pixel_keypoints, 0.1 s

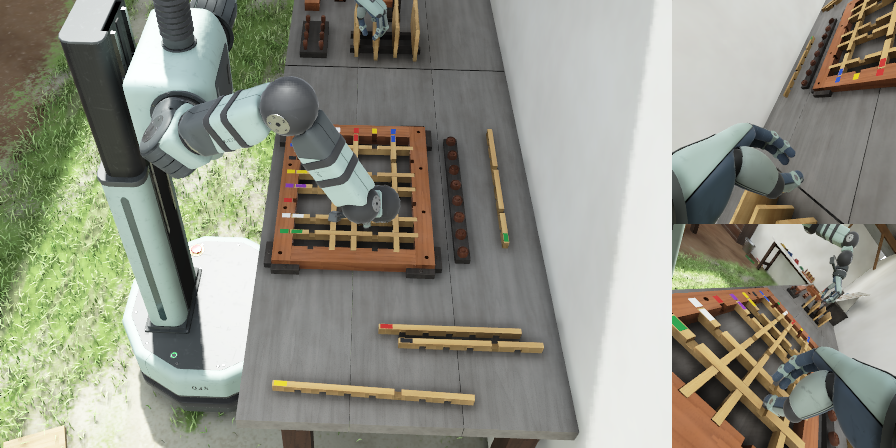R 65 -13 1437, -6 59 81, 5 -81 59, 17, tips 13 24 104, 20 54 105, 5 55 106, -8 34 55. L 89 -493 1757, -1 65 76, -89 -35 30, 17, tips 12 -25 104, 20 -54 105, 6 -54 105, -8 -34 56. Base. Camera 1160, 1 -65 -76

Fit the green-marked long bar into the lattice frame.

R535436500529498501530480499t499501500i500500500m500500500r500500500 L535153500525211501541218499t500500500i500501501m500500500r500500500 B501499500
